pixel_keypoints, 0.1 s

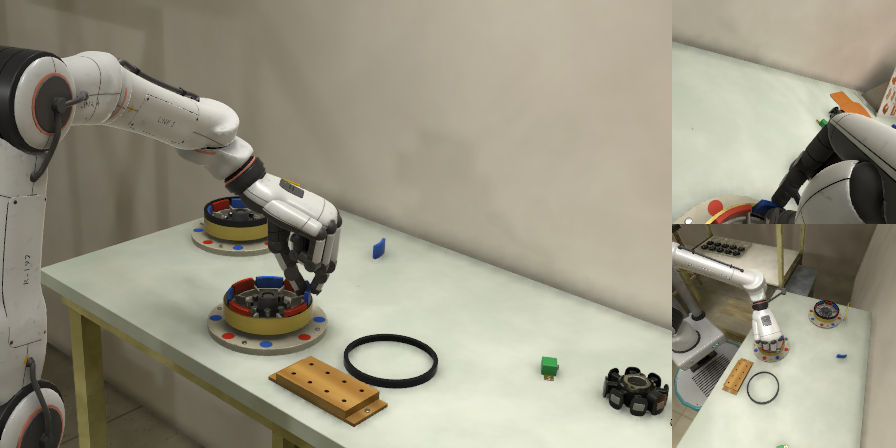R -43 93 1423, 5 93 37, 100 -3 -6, 0, tips 22 54 176, 23 77 178, 9 64 89, -15 61 80, -31 60 72. Base. Camera 1544, 4 -93 -37

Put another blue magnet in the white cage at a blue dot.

R467485501t501510497i501490497m500500500r500500500l501500500 B500500500
